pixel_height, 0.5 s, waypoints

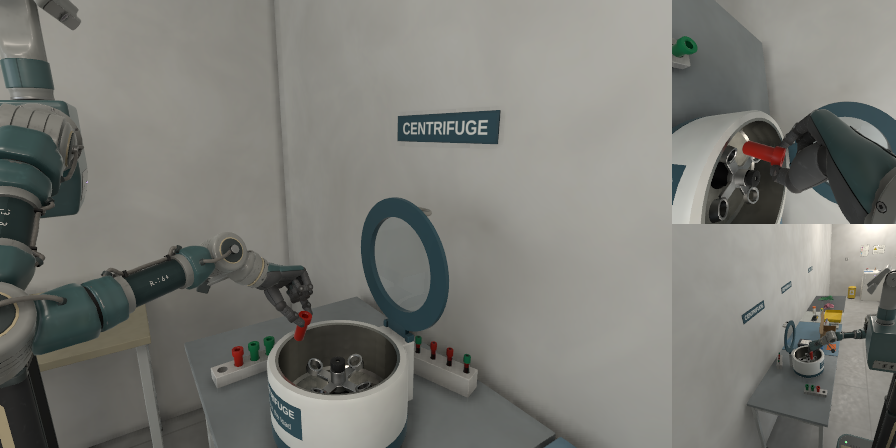R -75 373 714, 55 82 -13, 36 -9 93, 13, tips 15 27 124, 16 65 125, 6 45 62, -10 42 56, -22 42 51. Base. Camera 605, -1 25 97, 100 3 0

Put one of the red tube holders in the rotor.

R324338187501509505487t501513496i501487496m500500500r500499501l500500500 B500500500
